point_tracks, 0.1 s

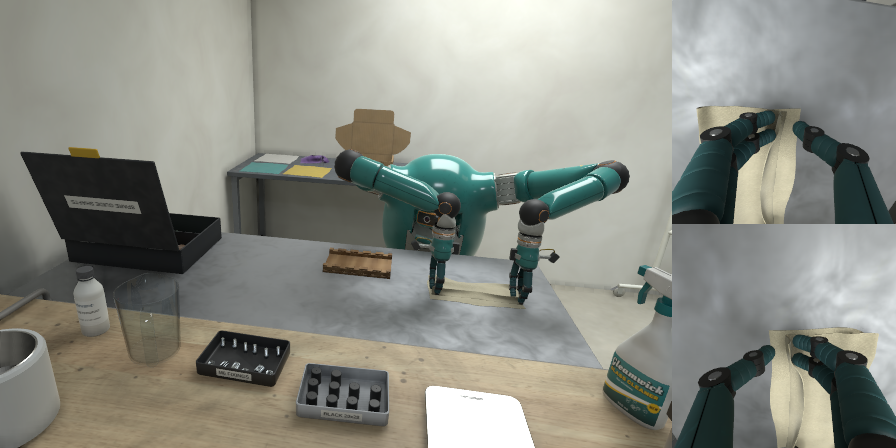R 285 176 1220, -5 96 27, 13 -27 96, 18, tips 0 -18 145, 12 18 147, -12 17 147. L 506 197 1190, -5 96 27, -12 26 -96, 18, tips 0 18 145, 12 -18 147, -12 -16 147. Base. Camera 621, 3 -93 -36
0: (440.8, 245.2, 1.187)
1: (436.7, 288.3, 1.201)
2: (435.4, 282.7, 1.238)
3: (0.000, -0.018, 0.145)
4: (0.012, 0.018, 0.147)
5: (-0.012, 0.017, 0.147)
10: (525.8, 253.3, 1.158)
11: (520.6, 297.3, 1.172)
12: (516.7, 291.5, 1.209)
13: (0.000, 0.018, 0.145)
14: (0.012, -0.018, 0.147)
15: (-0.012, -0.016, 0.147)
base: (0.000, 0.000, 0.000)

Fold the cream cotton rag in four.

0: (440.8, 245.7, 1.187)
1: (436.5, 288.0, 1.206)
2: (435.5, 283.8, 1.234)
3: (0.000, -0.014, 0.145)
4: (0.012, 0.013, 0.147)
5: (-0.012, 0.011, 0.147)
10: (526.0, 253.8, 1.157)
11: (520.3, 297.2, 1.176)
12: (517.3, 292.7, 1.203)
13: (0.000, 0.013, 0.145)
14: (0.012, -0.013, 0.147)
15: (-0.012, -0.010, 0.147)
